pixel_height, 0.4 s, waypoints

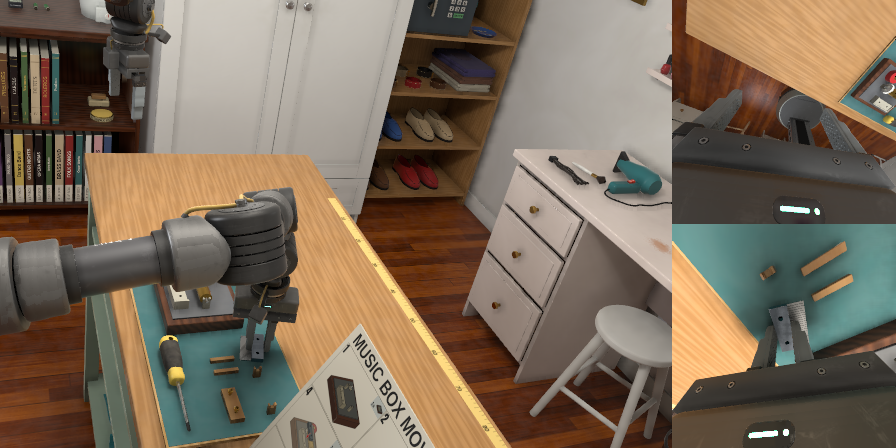R 31 885 1019, 0 100 0, -100 0 -9, 21. L -321 632 1413, 0 100 0, 59 0 -81, 110. Base. Camera 910, 10 51 86, 98 -20 0

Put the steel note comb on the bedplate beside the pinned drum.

R259327059500495500490 L124100278 B500500500
